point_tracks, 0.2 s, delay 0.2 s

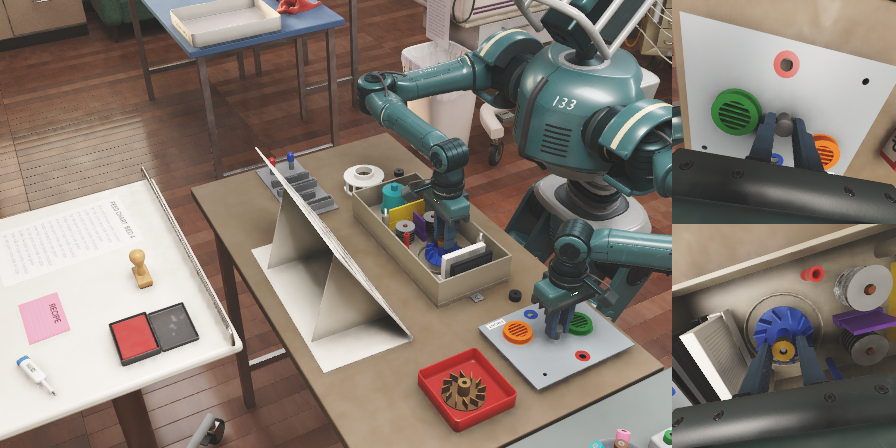R 234 32 1535, 4 81 59, -41 -52 75, 30. L 421 198 1345, 4 81 59, -90 29 -33, 21. Base. Camera 1008, -4 -81 -59
0: (446.1, 191.4, 1.465)
1: (449.1, 243.9, 1.517)
2: (437.2, 231.5, 1.554)
10: (565.6, 279.0, 1.275)
11: (547.7, 330.8, 1.339)
12: (564.8, 323.5, 1.352)
base: (0.000, 0.000, 0.000)

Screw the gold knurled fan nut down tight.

0: (446.0, 191.4, 1.465)
1: (447.3, 238.6, 1.532)
2: (438.4, 236.5, 1.539)
10: (565.5, 278.9, 1.275)
11: (552.0, 328.8, 1.342)
12: (560.4, 325.2, 1.348)
